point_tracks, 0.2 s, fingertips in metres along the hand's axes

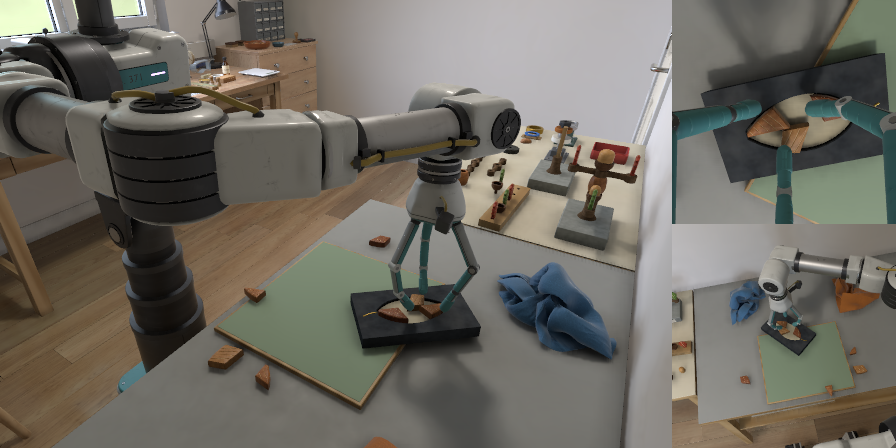R 144 119 701, 0 91 42, -83 -23 51, 47, tips 0 -31 200, 25 15 200, -25 15 200. Camera 515, 0 -87 -50
0: (431.8, 229.7, 0.651)
1: (444.6, 304.1, 0.684)
2: (405.9, 290.8, 0.718)
3 thumb: (0.000, -0.031, 0.200)
4 index: (0.025, 0.015, 0.200)
5 middle: (-0.025, 0.015, 0.200)

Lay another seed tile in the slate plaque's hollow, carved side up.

0: (393.9, 233.0, 0.635)
1: (409.3, 307.5, 0.672)
2: (370.1, 294.9, 0.702)
3 thumb: (0.000, -0.030, 0.200)
5 middle: (-0.025, 0.015, 0.199)
